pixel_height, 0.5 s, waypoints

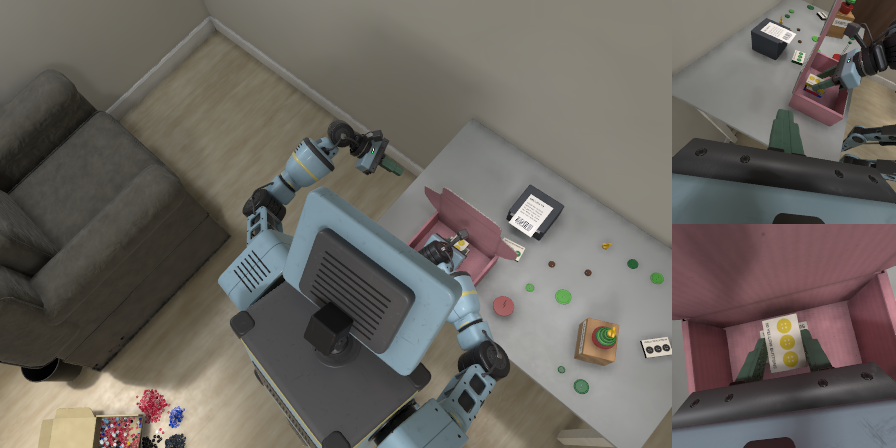R 111 1643 536, 36 85 39, 73 0 -68, 47. L -46 1504 736, 74 58 -34, -42 1 -91, 0. Base. Camera 1689, -14 92 36, 99 15 0

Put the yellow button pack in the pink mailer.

R453250025496500503554 L425179166501499501500 B500500500
